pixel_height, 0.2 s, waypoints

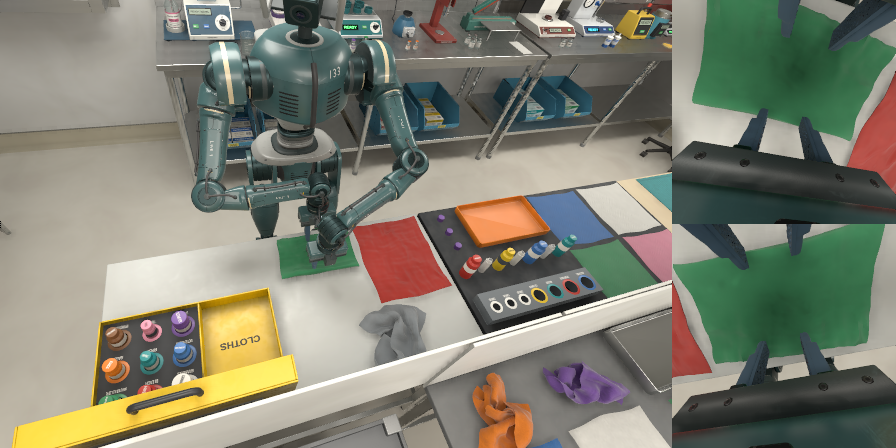R 49 919 687, 4 99 -12, -95 0 -30, 44. L 74 916 582, -3 99 14, 95 -1 31, 44. Base. Camera 961, 10 77 63, 99 -13 0

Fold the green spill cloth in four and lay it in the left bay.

R315235040501500500500 L320261044500501500500 B500499500
